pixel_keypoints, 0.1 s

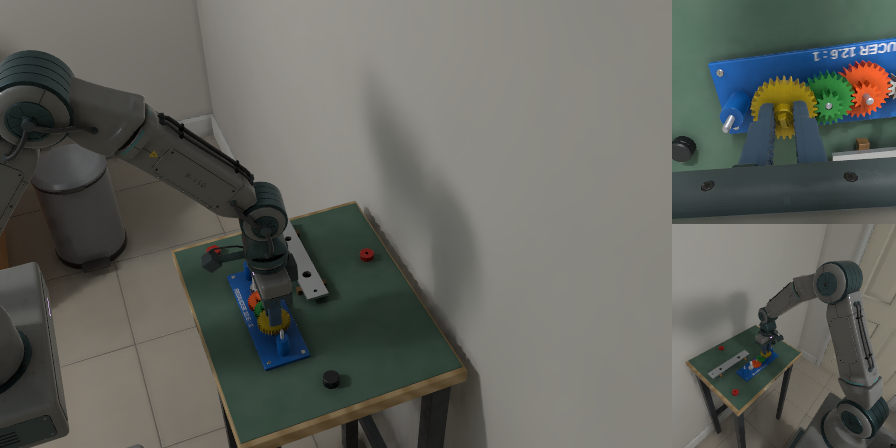R -105 151 1282, 3 76 65, -33 -61 72, 15. Base. Camera 1014, -2 -75 -66

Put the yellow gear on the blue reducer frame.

R431557501438640505435628497 B500500500
